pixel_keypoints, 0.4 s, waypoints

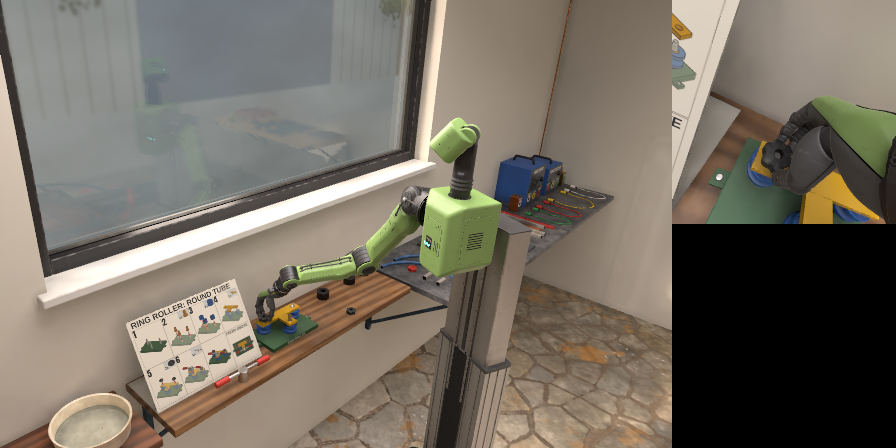R -270 355 2051, -10 96 26, -69 -26 68, 28, tips 12 26 123, 24 71 125, 6 67 124, -10 43 56. Base. Camera 1243, 5 -92 -40

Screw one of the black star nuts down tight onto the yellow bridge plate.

R430593499433641496423632500t500498500i500502500m500503500r500499500 B500500500
